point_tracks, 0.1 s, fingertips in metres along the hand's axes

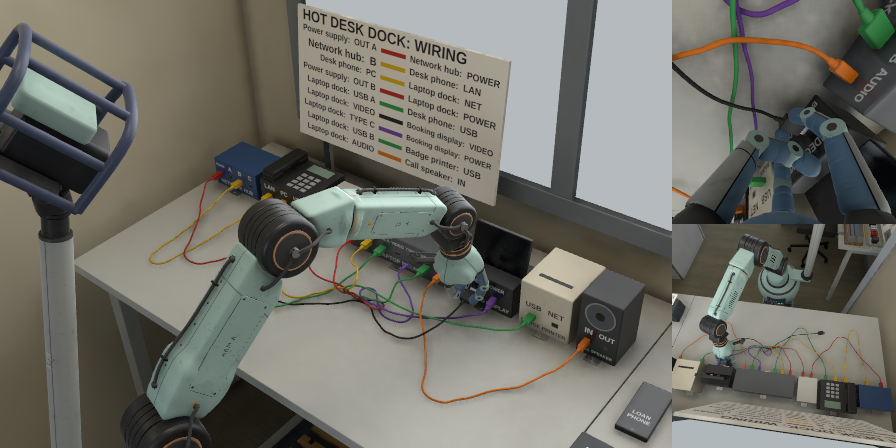R 255 144 1727, 21 66 72, 62 -66 42, 25, tips 0 28 102, 15 6 149, -16 6 149. Base. Camera 1179, -7 -81 -58
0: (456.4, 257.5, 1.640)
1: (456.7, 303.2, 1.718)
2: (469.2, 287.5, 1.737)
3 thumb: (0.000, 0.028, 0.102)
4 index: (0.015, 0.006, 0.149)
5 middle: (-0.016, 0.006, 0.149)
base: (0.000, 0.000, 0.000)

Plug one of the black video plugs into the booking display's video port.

0: (456.7, 257.3, 1.642)
1: (459.1, 300.4, 1.722)
2: (467.4, 290.0, 1.735)
4 index: (-0.007, 0.004, 0.138)
5 middle: (0.007, 0.003, 0.139)
